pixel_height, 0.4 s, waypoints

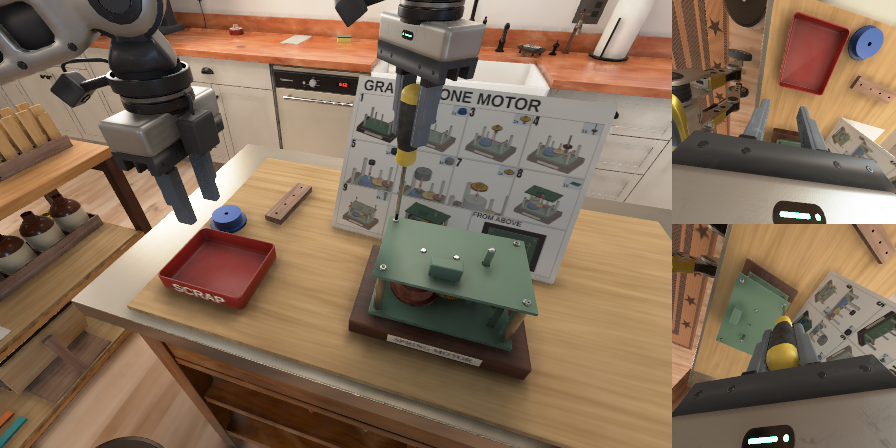R 94 170 377, 0 100 1, -45 -1 89, 29. L -170 232 309, 1 100 0, 30 0 96, 38. Base. Head 18 41. Camera 455, 0 66 76, 100 0 0

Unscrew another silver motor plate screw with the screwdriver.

R409131282500388499490 L197201223 B500500500
